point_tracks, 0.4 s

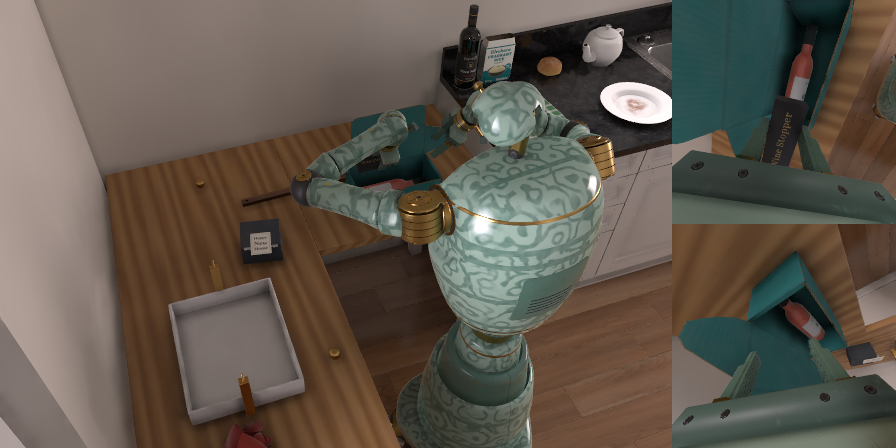R 309 -245 1999, -55 46 70, -16 76 -63, 68. L 130 -192 1907, -10 30 95, 29 92 -26, 40. Base. Camera 1467, -2 -70 -72
0: (460.6, 122.3, 1.915)
1: (435.2, 134.7, 2.027)
2: (433.4, 154.2, 1.971)
10: (385.8, 141.1, 1.793)
11: (382.0, 167.2, 1.899)
12: (375.8, 149.4, 1.915)
base: (0.000, 0.000, 0.000)

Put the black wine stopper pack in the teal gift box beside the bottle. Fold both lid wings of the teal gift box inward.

0: (485.7, 113.1, 1.938)
1: (460.2, 121.7, 2.053)
2: (451.8, 137.7, 1.998)
10: (391.4, 143.2, 1.837)
11: (387.6, 171.6, 1.936)
12: (381.2, 155.4, 1.957)
